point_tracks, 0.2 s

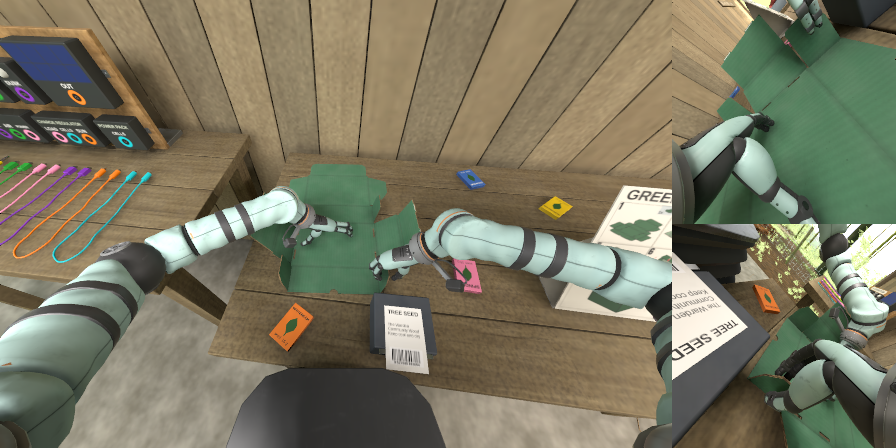R 121 125 535, 0 61 79, -99 -10 8, 22, tips 13 21 105, 18 56 105, 4 56 105. L -26 50 667, 2 60 80, -97 20 -12, 81, tips 14 31 88, 18 -110 90, 4 -111 91. Base. Head 0 44. Camera 557, 0 -61 -79
0: (396.6, 249.3, 0.440)
1: (394.7, 276.3, 0.534)
2: (377.0, 274.3, 0.537)
3: (0.013, 0.021, 0.105)
4: (0.018, 0.056, 0.105)
5: (0.004, 0.056, 0.105)
10: (324.0, 214.5, 0.571)
11: (309.8, 243.3, 0.661)
12: (342.8, 236.3, 0.673)
13: (0.014, 0.031, 0.088)
14: (0.018, -0.110, 0.090)
15: (0.004, -0.111, 0.091)
base: (0.000, 0.000, 0.000)
head: (0.001, 0.766)

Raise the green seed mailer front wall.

0: (396.7, 249.2, 0.442)
1: (393.1, 275.9, 0.536)
2: (378.8, 274.3, 0.539)
3: (0.014, 0.030, 0.102)
4: (0.018, 0.050, 0.103)
5: (0.004, 0.052, 0.104)
10: (325.3, 216.8, 0.580)
11: (309.4, 245.2, 0.667)
12: (342.1, 238.9, 0.683)
13: (0.016, 0.030, 0.089)
15: (0.003, -0.099, 0.098)
